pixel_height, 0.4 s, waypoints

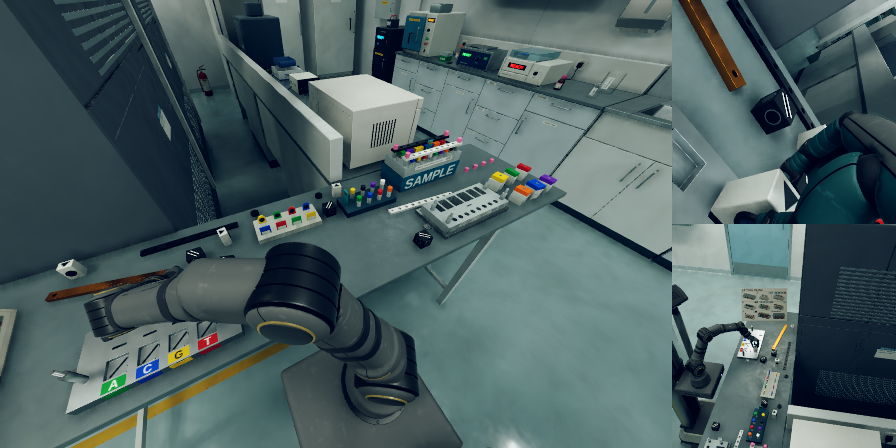R -356 512 270, 16 97 18, -40 -10 91, 10, tips 9 23 104, 13 55 106, 5 38 53. Base. Camera 583, 0 72 70, 100 0 0

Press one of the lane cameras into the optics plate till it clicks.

R191288073493504515490t507531487i505468485 B500500500
